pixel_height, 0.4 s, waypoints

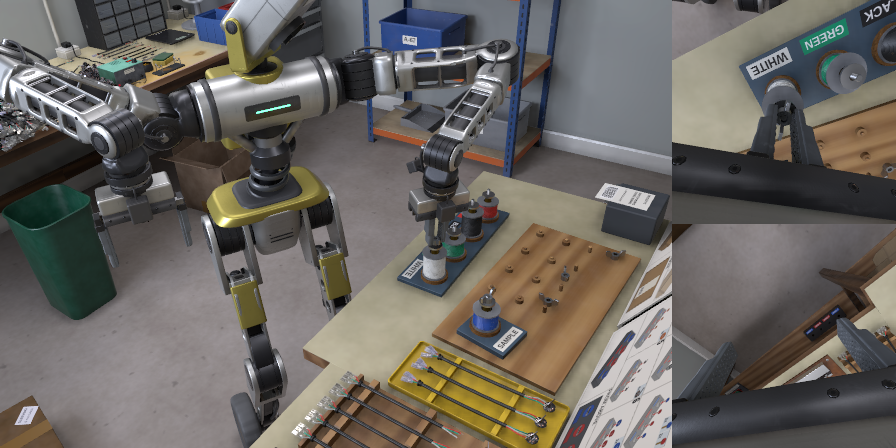R -347 577 806, 0 100 0, 92 0 40, 110. L 157 750 1030, -3 99 10, 96 0 29, 16. Base. Camera 868, -4 56 83, 100 7 0

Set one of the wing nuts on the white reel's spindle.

R150247291 L434236118500516500484 B500500500
